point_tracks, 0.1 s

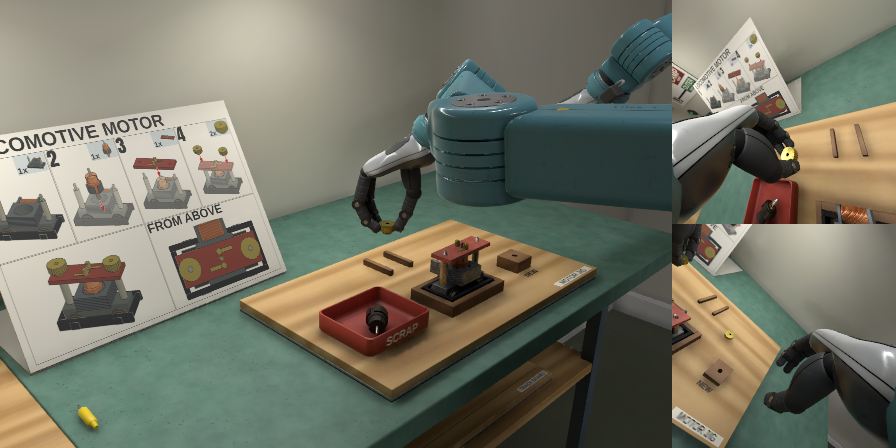R 353 -87 1074, -1 93 36, -69 -27 68, 42, tips 15 18 124, 24 76 126, 7 75 125. L 76 -3 972, -1 93 37, 97 9 -21, 17, tips 15 -31 124, 23 -63 125, 6 -63 125. Base. Camera 472, 1 -93 -36
0: (563.2, 94.7, 1.030)
1: (571.2, 173.2, 1.053)
2: (536.2, 165.0, 1.095)
3: (0.015, 0.018, 0.124)
4: (0.024, 0.076, 0.126)
5: (0.007, 0.075, 0.125)
10: (390.1, 141.1, 0.928)
11: (399.5, 222.2, 0.968)
12: (374.7, 220.0, 0.976)
13: (0.015, -0.031, 0.124)
14: (0.023, -0.063, 0.125)
15: (0.006, -0.063, 0.125)
base: (0.000, 0.000, 0.000)

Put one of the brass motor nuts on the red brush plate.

0: (563.3, 94.7, 1.030)
1: (571.2, 173.3, 1.053)
2: (536.4, 165.1, 1.095)
4: (0.024, 0.075, 0.126)
5: (0.007, 0.075, 0.126)
10: (415.8, 136.9, 0.906)
11: (418.8, 218.7, 0.952)
12: (404.0, 219.6, 0.947)
13: (0.017, -0.048, 0.119)
14: (0.022, -0.054, 0.122)
15: (0.006, -0.054, 0.122)
